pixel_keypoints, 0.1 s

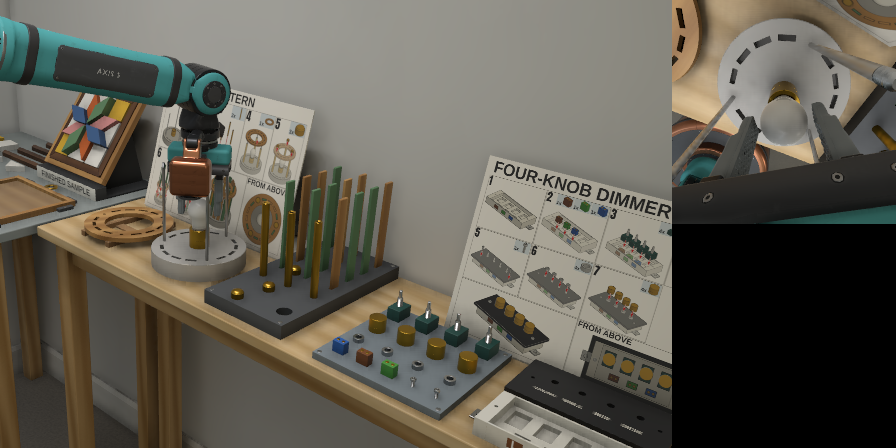R -257 -31 1423, -7 93 36, 100 6 4, 56. Camera 619, 7 -93 -36

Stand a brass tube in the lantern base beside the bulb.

R364355490344448487385449494
